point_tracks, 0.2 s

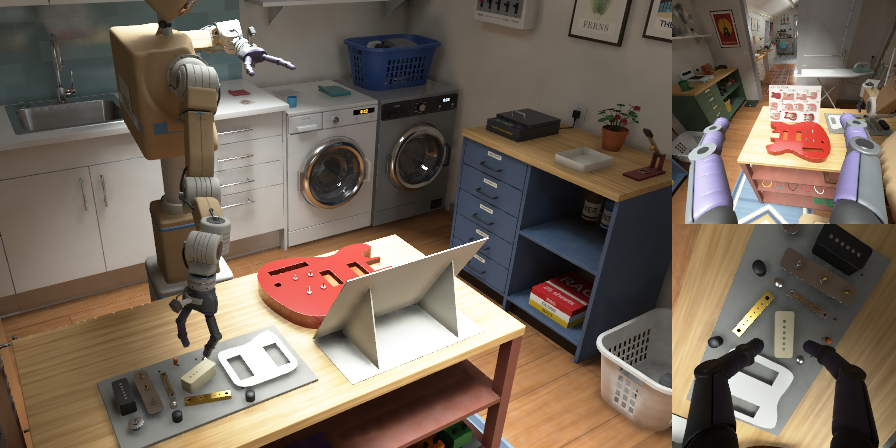R -313 273 1354, -14 95 29, -84 -27 48, 46, tips 0 -32 146, 0 31 147. L -199 -476 1864, 60 55 -58, -78 27 -56, 126, tips 0 75 146, 0 -74 147. Base. Camera 979, 3 -89 -46
0: (199.4, 296.1, 1.319)
1: (206.1, 350.4, 1.338)
2: (184.8, 339.6, 1.369)
3: (0.000, -0.032, 0.146)
4: (0.000, 0.031, 0.147)
10: (250.3, 53.6, 1.933)
11: (250.2, 71.8, 1.823)
12: (290.1, 66.0, 1.905)
13: (0.000, 0.075, 0.146)
14: (0.000, -0.074, 0.147)
base: (0.000, 0.000, 0.000)

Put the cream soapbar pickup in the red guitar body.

0: (199.4, 298.0, 1.321)
1: (206.1, 352.2, 1.340)
2: (184.8, 341.4, 1.372)
4: (0.000, 0.030, 0.147)
10: (250.3, 53.6, 1.933)
11: (250.2, 71.8, 1.823)
12: (290.1, 66.1, 1.905)
